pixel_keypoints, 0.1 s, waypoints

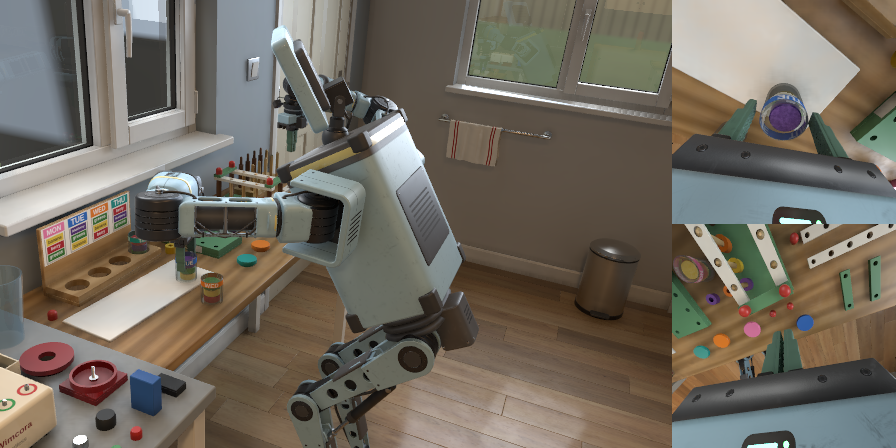R -151 -257 2052, -9 92 39, 52 -29 80, 3. L -406 99 1649, -9 92 39, 11 -38 92, 74. Base. Camera 832, 9 -92 -39

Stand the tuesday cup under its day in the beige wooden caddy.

R457333500452386498458384502 L350492500355544494346562506 B500500500
